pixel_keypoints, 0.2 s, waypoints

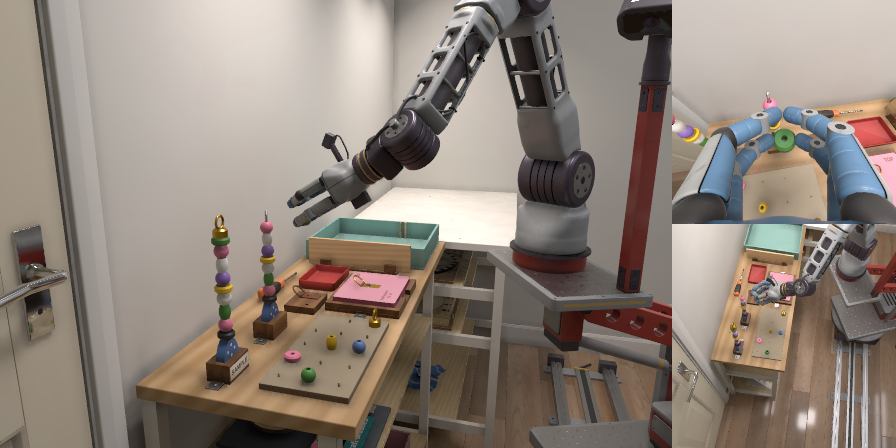R -66 -26 1005, -75 45 49, 44 -21 87, 0, tips 18 -9 145, 18 7 144, -18 20 147, -18 -20 147. Base. Camera 1243, -1 -97 -24

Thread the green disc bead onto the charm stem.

R495400496445450492450447492t500500500i500500500m500490497r500511496 B500500500
